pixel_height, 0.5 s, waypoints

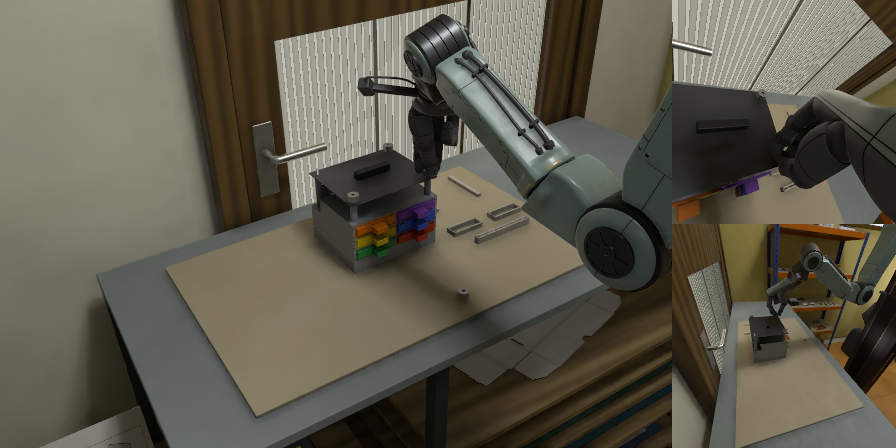R 122 494 953, -1 100 -2, 21 2 98, 0, tips 9 47 146, 31 62 148, 6 70 149, -14 51 68. Base. Camera 654, -3 53 85, 100 6 0

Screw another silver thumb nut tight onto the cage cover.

R427163162499495500502t500499500i500501500m500501500r500500500 B500500500
